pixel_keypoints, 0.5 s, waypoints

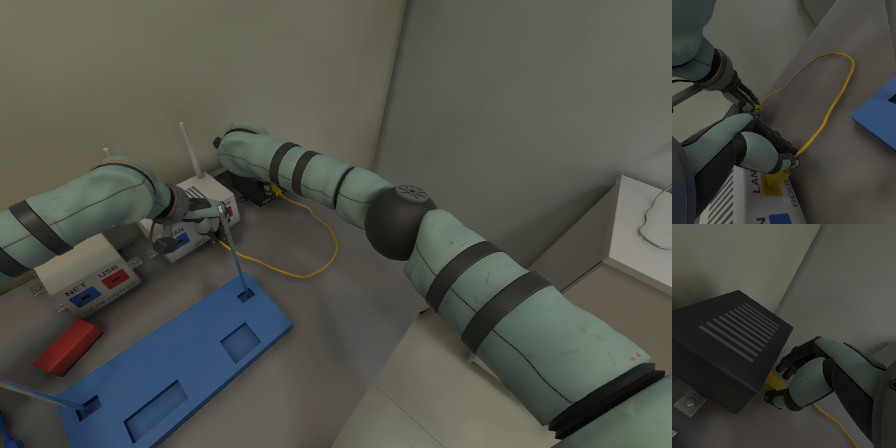R -141 -86 658, -27 54 80, 67 -49 55, 26, tips 12 20 105, 18 58 105, 3 59 105. L -236 25 552, -12 65 75, -65 52 -56, 0, tips 14 -32 106, 19 -44 106, 5 -43 105. Base. Camera 1249, 8 -68 -73

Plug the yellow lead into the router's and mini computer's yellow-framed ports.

R446388501433450504447440498t500500500i500500500m500500500 L367451501377521500386513500t502473488i496519491m499507496 B500500500
